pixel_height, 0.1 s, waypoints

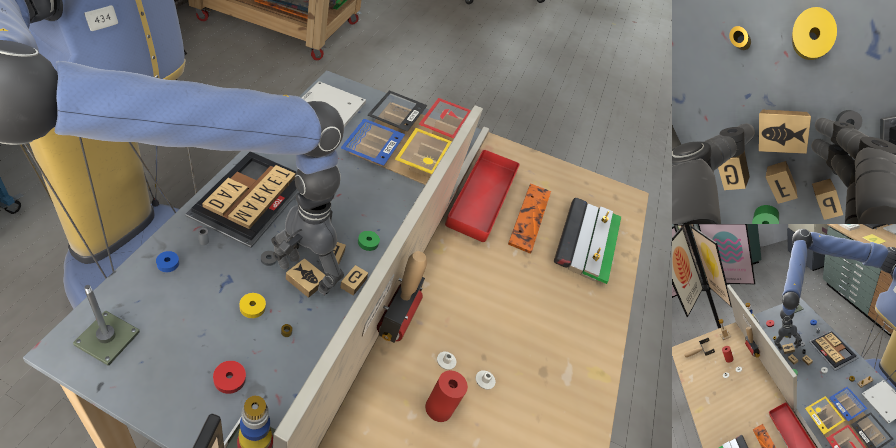R 35 902 691, -1 100 0, -74 -1 67, 78, tips 0 -51 177, 15 50 179, -15 49 178. Base. Camera 938, 8 73 68, 99 -11 0

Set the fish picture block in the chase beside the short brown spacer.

R305271033500500499493t500504500i500496500m500496500 B500501500
